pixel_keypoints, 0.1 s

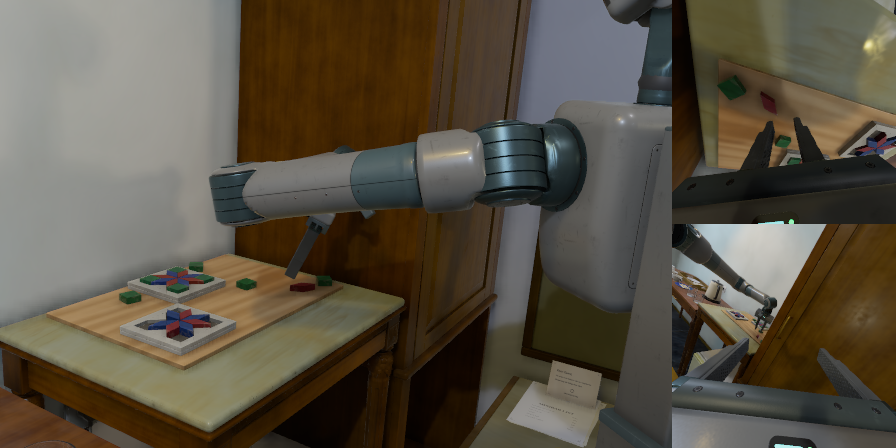R 602 -112 1460, -100 0 4, 4 -58 81, 128. L -94 99 1414, -46 86 23, -6 23 -97, 37. Base. Camera 509, 6 -97 -24

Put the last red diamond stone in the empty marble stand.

R815425500771451500752401500 L489501515463575516466563515 B500500500
